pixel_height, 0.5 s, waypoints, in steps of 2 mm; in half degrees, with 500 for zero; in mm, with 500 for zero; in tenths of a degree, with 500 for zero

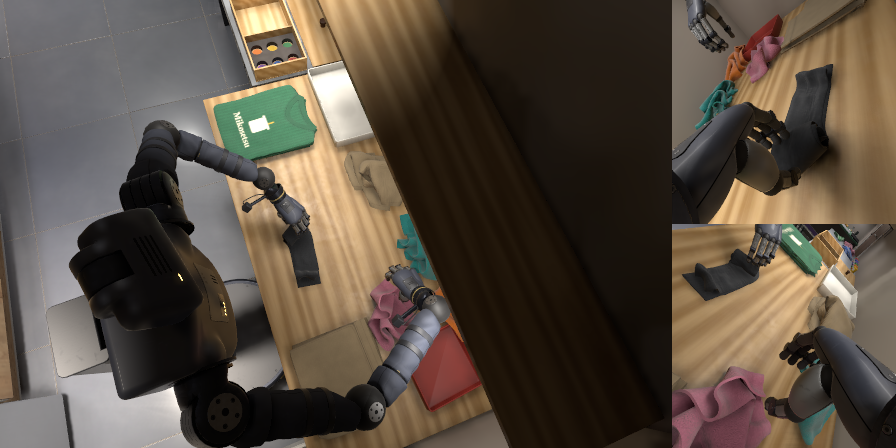R 276 1223 201, 0 100 0, -46 0 89, 55, tips 15 12 124, 21 81 125, 4 82 125, -12 82 122, -28 84 109. L -57 1329 430, 11 99 -11, -75 15 65, 41, tips 15 -20 124, 21 -75 125, 4 -75 125, -12 -75 122, -28 -77 109. Base. Camera 2136, 7 95 32, 100 -7 0

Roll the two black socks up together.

R395287457500500500501t500500500i500500500m500500500r500500500l500500500 L292228390496500494474t502482497i500511499m500507499r500508500l500508500
